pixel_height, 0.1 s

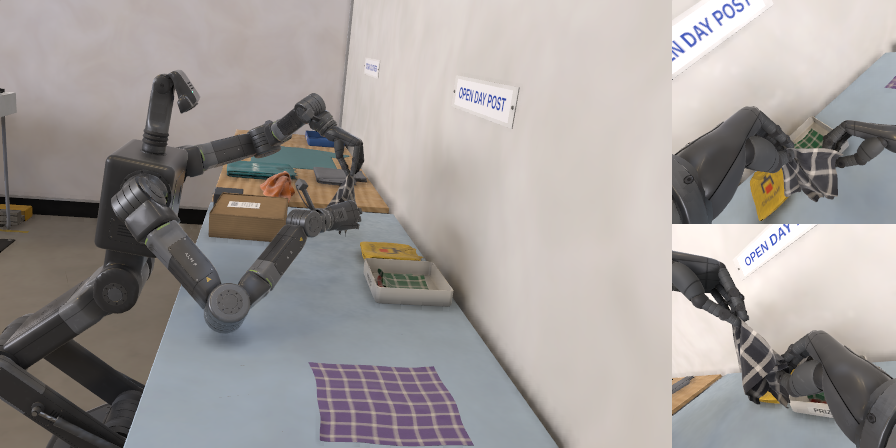R 71 453 1695, 9 34 94, 93 -37 4, 0, tips 15 44 122, 21 57 126, 5 55 124, -12 52 121, -28 54 109. L 78 343 1744, 20 96 -18, -95 24 20, 0, tips 16 -38 125, 22 -51 126, 4 -48 126, -13 -47 121, -28 -49 109. Base. Camera 674, 3 28 96, 100 -10 0

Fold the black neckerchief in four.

R344211221502500500501t501510496i499491497m500498499r500501500l500500500 L350170333t500491497i499508497m500503498r500500500l500500500 B500500500
